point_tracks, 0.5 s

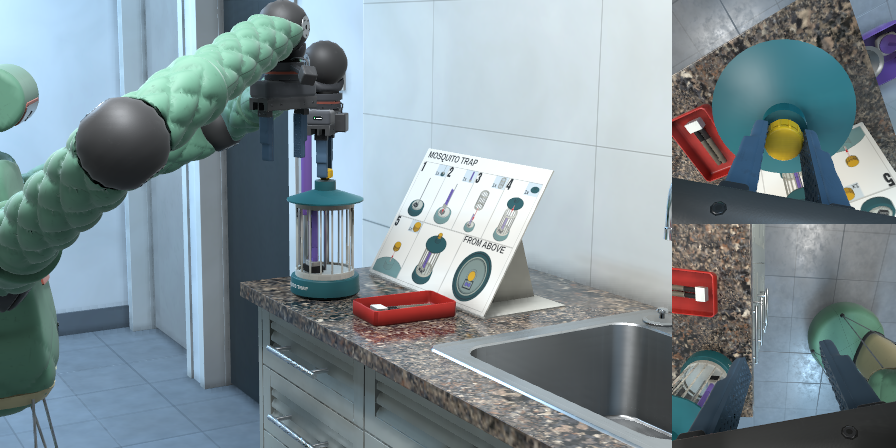R -88 -122 1791, 0 98 18, -72 13 -69, 60. L -22 -106 2083, 0 98 18, 22 -17 96, 29. Base. Camera 524, 0 -98 -18
0: (282.3, 79.6, 1.769)
1: (300.3, 149.2, 1.818)
2: (264.8, 153.0, 1.763)
10: (323.6, 108.1, 2.061)
11: (326.5, 167.7, 2.106)
12: (320.7, 170.8, 2.059)
base: (0.000, 0.000, 0.000)

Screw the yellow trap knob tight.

0: (282.7, 79.8, 1.769)
1: (300.7, 149.4, 1.818)
2: (265.2, 153.2, 1.763)
10: (323.9, 109.2, 2.062)
11: (324.9, 168.3, 2.114)
12: (323.6, 172.4, 2.053)
